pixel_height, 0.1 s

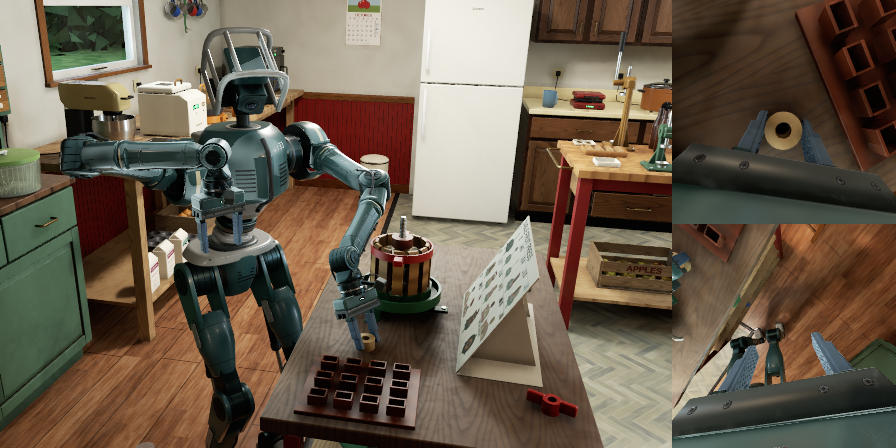R -253 522 1311, 2 100 0, -77 1 -63, 75. L 92 778 1323, 29 91 -31, -72 0 -69, 45. Base. Camera 799, 1 34 94, 100 -2 0

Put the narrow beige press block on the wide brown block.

R220242277 L368330045500500500490 B500500500
